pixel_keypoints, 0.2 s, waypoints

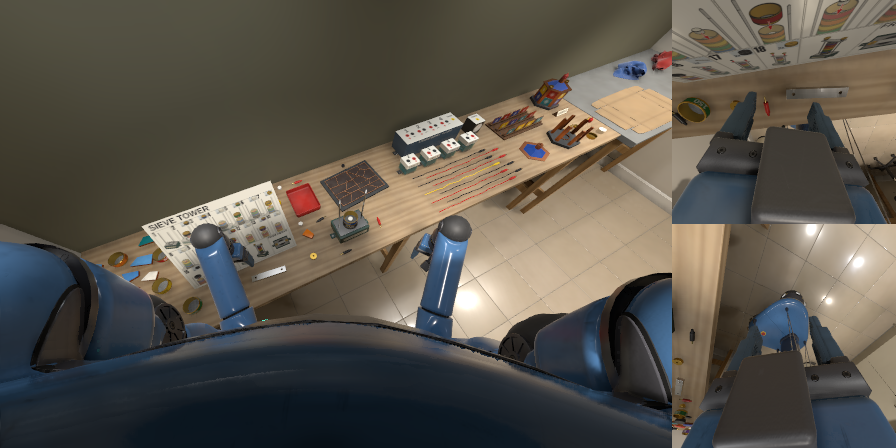R 309 123 779, 0 48 87, 88 41 -23, 69. L -345 142 801, 1 48 88, 99 -10 5, 75. Base. Camera 883, 0 -48 -87

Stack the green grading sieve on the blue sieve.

R601530500 L371555494402569495374575493 B500500500
